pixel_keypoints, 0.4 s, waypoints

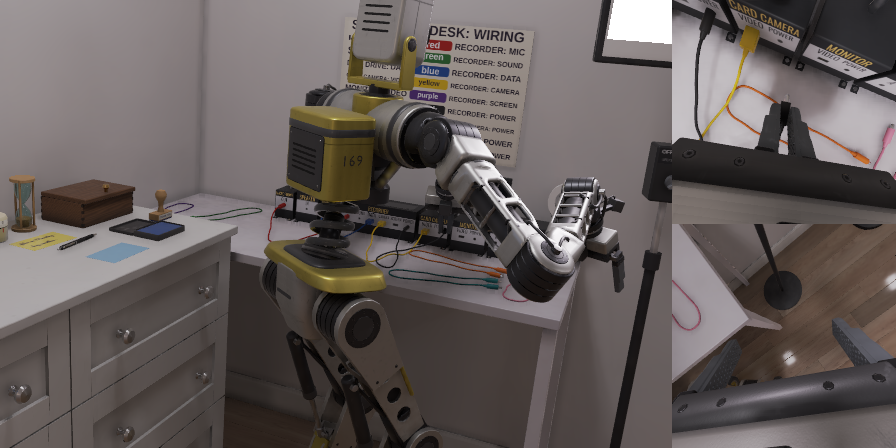R 523 107 1516, 28 79 54, 66 25 -71, 110. L 297 11 2017, 3 77 64, 97 14 -22, 11. Base. Camera 1346, 8 -96 -26

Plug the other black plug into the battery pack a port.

L645464498647517497640515497
